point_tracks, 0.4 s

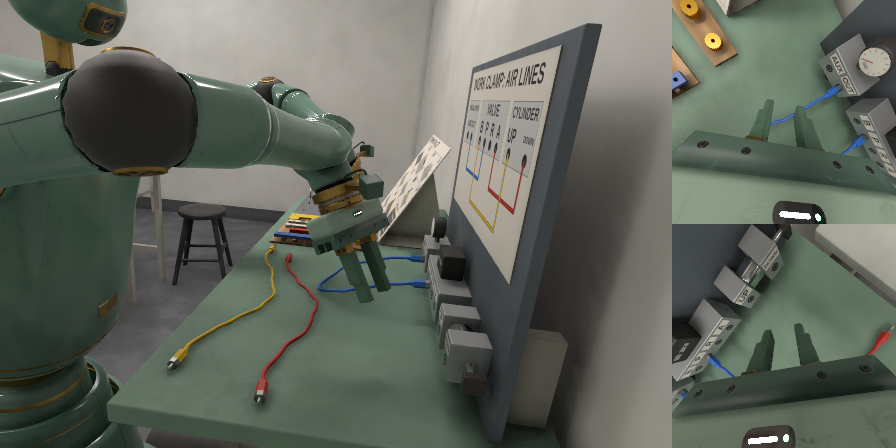R 52 90 577, 36 93 3, -69 28 -67, 30. L 68 4 867, 37 80 47, 61 17 -78, 30. Base. Camera 368, 7 -95 -30
0: (341.7, 207.6, 0.574)
1: (383.0, 280.6, 0.594)
2: (360.8, 294.3, 0.560)
10: (347.0, 176.2, 0.811)
11: (375.2, 226.9, 0.848)
12: (359.5, 222.7, 0.886)
base: (0.000, 0.000, 0.000)

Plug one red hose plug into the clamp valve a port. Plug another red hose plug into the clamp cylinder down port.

0: (291.5, 219.5, 0.521)
1: (327.2, 309.5, 0.518)
2: (290.2, 318.4, 0.497)
10: (309.3, 175.6, 0.815)
11: (332.4, 222.2, 0.881)
12: (312.6, 218.8, 0.903)
